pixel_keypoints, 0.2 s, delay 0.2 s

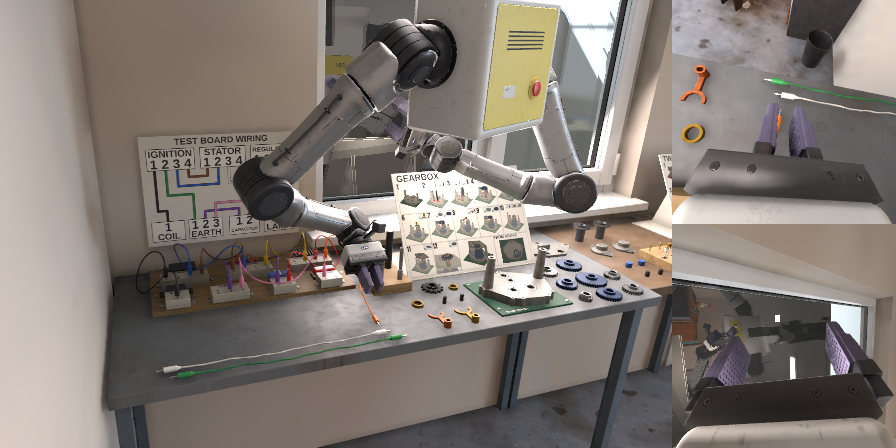R 159 -289 1435, -73 -63 26, 12 -49 -86, 94. L 87 142 1245, 28 79 -54, -94 10 -34, 17. Base. Camera 1411, 3 -94 -35

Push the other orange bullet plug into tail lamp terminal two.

R592378500 L522558505530623506544619505 B500500500
